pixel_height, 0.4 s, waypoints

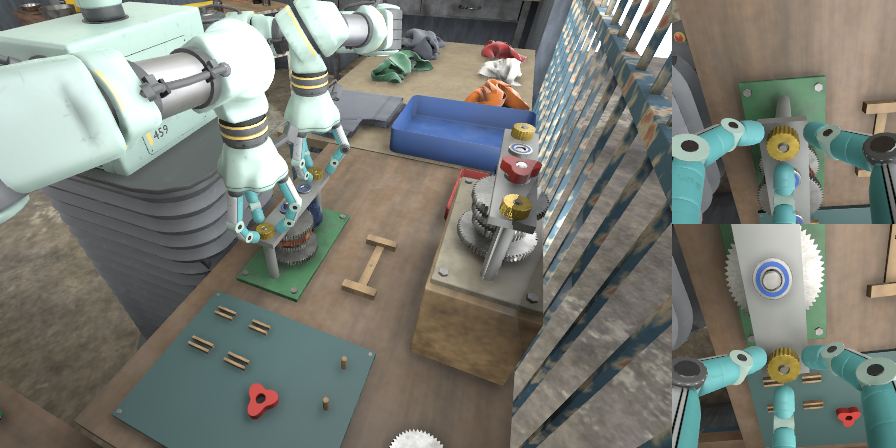R -118 363 411, 0 100 0, 49 0 -87, 33, tips 0 -24 146, 22 12 146, -21 12 146. L -45 364 574, 0 100 0, 100 0 3, 36, tips 0 26 146, 23 -14 146, -22 -13 146. Base. Camera 494, -1 66 75, 100 2 0

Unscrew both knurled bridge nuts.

R263224131500621500504t500498501i501501500m498501501 L314167130500620500501t500500500i500500500m500500500 B500500500
